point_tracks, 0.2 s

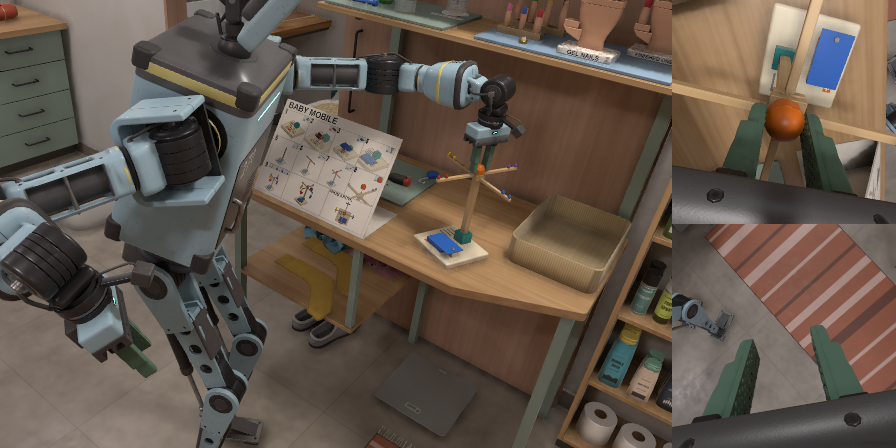R -273 186 824, 35 68 64, 40 51 -76, 42. L 377 -151 1528, -9 84 53, -88 18 -44, 29. Base. Camera 900, 8 -85 -53
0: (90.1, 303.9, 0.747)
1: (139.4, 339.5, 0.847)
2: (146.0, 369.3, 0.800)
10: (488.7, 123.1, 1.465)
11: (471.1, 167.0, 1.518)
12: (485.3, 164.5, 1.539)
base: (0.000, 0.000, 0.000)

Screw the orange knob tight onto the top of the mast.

10: (488.7, 123.2, 1.465)
11: (475.1, 166.2, 1.524)
12: (481.4, 165.4, 1.532)
